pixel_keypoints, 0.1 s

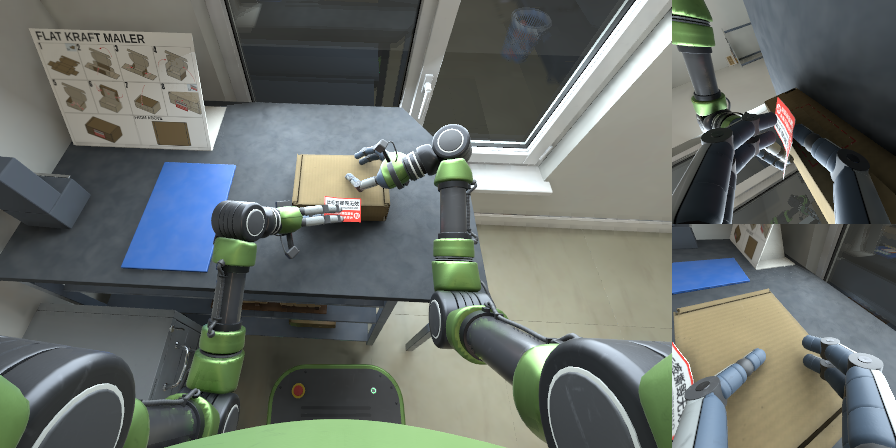R 52 -141 799, -70 -18 70, 49 -83 28, 40, tips 0 -29 146, 12 28 147, -12 28 146. L -6 -20 747, 90 -10 43, -42 11 90, 16, tips 0 17 145, 12 -16 147, -12 -16 147. Base. Head 0 60. Camera 1541, 0 -50 -87

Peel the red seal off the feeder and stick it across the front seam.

R557423510512436509525403512t500488502i500500500m500500500 L447493503492488507501484499t500500500i500501500m500501500 B500500500 E499500
